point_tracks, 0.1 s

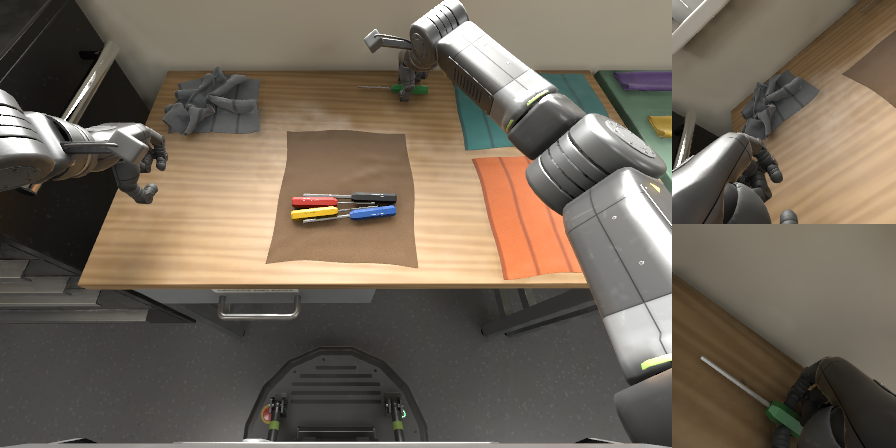R 154 -304 697, 0 48 88, 4 -88 48, 5, tips 18 32 106, 18 61 107, 7 44 63, -10 41 57, -22 41 51. L -281 -68 474, 0 48 88, -2 88 -48, 16, tips 17 -25 107, 17 -69 108, 6 -43 74, -10 -40 66, -22 -40 59. Base. Head 0 52. Camera 1246, 0 -48 -88
0: (412.3, 40.9, 0.592)
1: (401.2, 96.6, 0.691)
2: (400.5, 89.4, 0.703)
3: (0.018, 0.032, 0.106)
4: (0.018, 0.061, 0.107)
5: (0.007, 0.044, 0.063)
6: (-0.010, 0.041, 0.057)
7: (-0.022, 0.041, 0.051)
10: (107.5, 121.4, 0.368)
11: (154.7, 189.6, 0.465)
12: (161.6, 171.3, 0.482)
13: (0.017, -0.025, 0.107)
14: (0.017, -0.069, 0.108)
15: (0.006, -0.043, 0.074)
16: (-0.010, -0.040, 0.066)
17: (-0.022, -0.040, 0.059)
base: (0.000, 0.000, 0.000)
head: (0.000, 0.907)

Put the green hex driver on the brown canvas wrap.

0: (413.5, 35.3, 0.580)
1: (401.8, 92.0, 0.681)
2: (401.2, 86.2, 0.691)
3: (0.018, 0.038, 0.104)
4: (0.019, 0.054, 0.105)
6: (-0.011, 0.042, 0.056)
7: (-0.022, 0.042, 0.050)
10: (107.4, 121.4, 0.368)
11: (154.5, 189.7, 0.465)
12: (161.4, 171.4, 0.482)
14: (0.016, -0.069, 0.108)
15: (0.006, -0.044, 0.073)
head: (-0.002, 0.906)
